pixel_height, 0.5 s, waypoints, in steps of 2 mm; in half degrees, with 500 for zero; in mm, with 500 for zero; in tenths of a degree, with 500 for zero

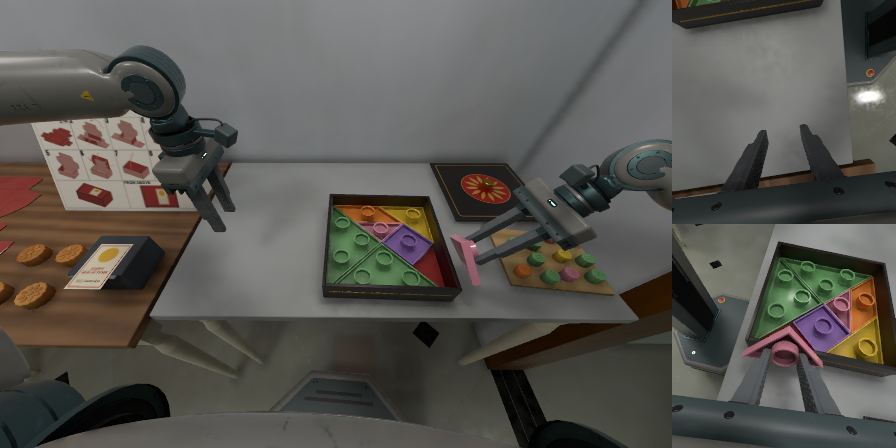R 306 406 281, -59 80 -3, -3 1 100, 40. L -247 359 337, 0 100 0, -4 0 -100, 49. Base. Camera 1290, 0 75 66, 100 0 0

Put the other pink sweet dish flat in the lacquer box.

R458246445500504427484 L223215466500500500500 B500500500
